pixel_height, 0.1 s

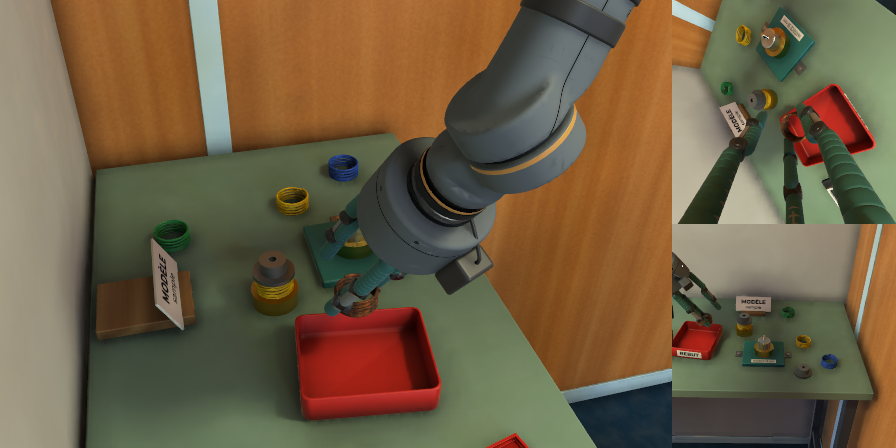R 13 474 549, -36 83 43, 93 27 26, 53. Camera 580, 0 59 80, 100 0 0

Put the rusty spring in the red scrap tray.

R347300081499498500492
